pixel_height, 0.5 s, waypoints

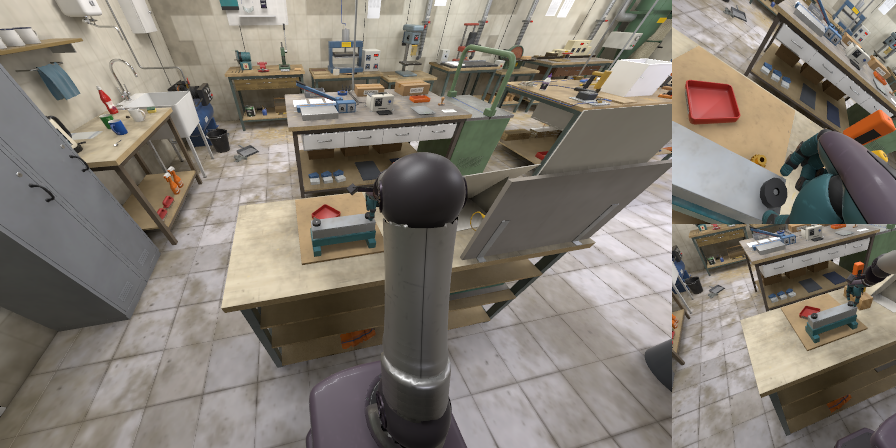R 126 550 634, 0 100 0, -7 0 100, 26, tips 15 19 124, 15 75 125, 6 43 75, -10 40 67, -22 39 60. Base. Camera 708, 0 69 72, 100 0 0

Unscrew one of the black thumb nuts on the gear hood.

R368216139500500500501t500500500i500500500m500500500r500500500l500500500
